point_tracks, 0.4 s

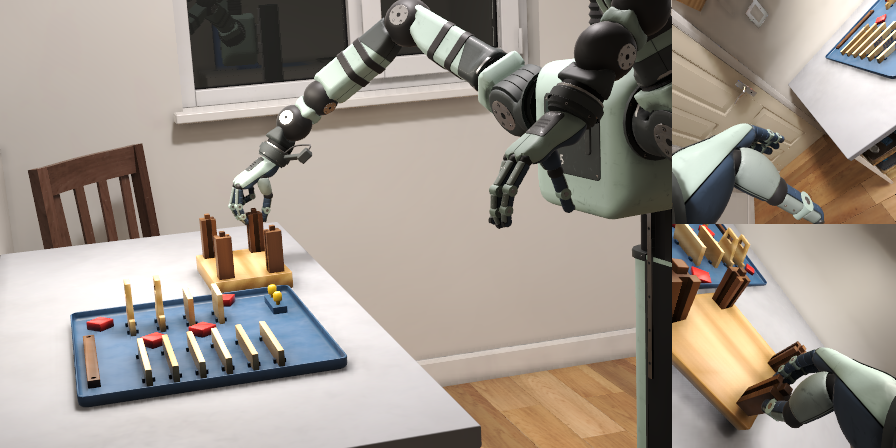R -162 -13 2185, 5 98 21, -96 11 -25, 22, tips 13 20 104, 20 55 105, 5 55 105, -8 36 47. L 230 -16 1310, 7 97 22, 91 -15 38, 81, tips 13 10 103, 18 -89 104, 3 -89 105, -11 -90 102. Base. Camera 554, -7 -97 -22
0: (247.8, 155.6, 2.160)
1: (262.7, 215.3, 2.191)
2: (241.5, 217.6, 2.180)
3: (0.013, 0.020, 0.104)
4: (0.020, 0.055, 0.105)
5: (0.005, 0.055, 0.105)
6: (-0.008, 0.036, 0.047)
10: (528.9, 107.5, 1.284)
11: (567.6, 203.5, 1.330)
12: (495.1, 215.9, 1.291)
13: (0.013, 0.010, 0.103)
14: (0.018, -0.089, 0.104)
15: (0.003, -0.089, 0.105)
16: (-0.011, -0.090, 0.102)
base: (0.000, 0.000, 0.000)

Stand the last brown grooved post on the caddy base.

0: (248.0, 156.5, 2.160)
1: (263.9, 216.0, 2.192)
2: (240.7, 218.6, 2.180)
3: (0.012, 0.018, 0.104)
4: (0.020, 0.057, 0.105)
5: (0.005, 0.057, 0.105)
6: (-0.008, 0.035, 0.047)
10: (528.6, 107.5, 1.284)
11: (567.3, 203.5, 1.330)
12: (494.8, 216.0, 1.291)
